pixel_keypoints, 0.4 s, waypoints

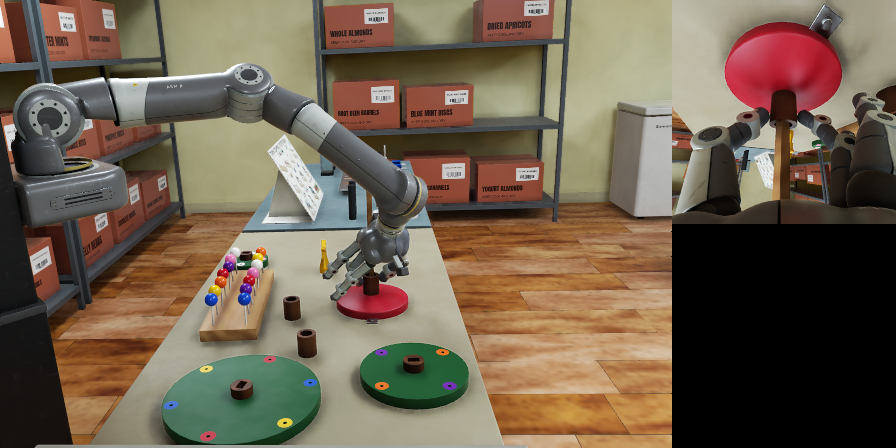R 83 123 1359, -16 66 73, -94 13 -32, 38, tips 0 -32 176, 30 98 176, 0 29 178, -30 98 176. Base. Camera 580, -4 -96 -28

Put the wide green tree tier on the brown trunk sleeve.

R545536448542582455513595439t500491500i500526483m500511499r500526483 B500500500
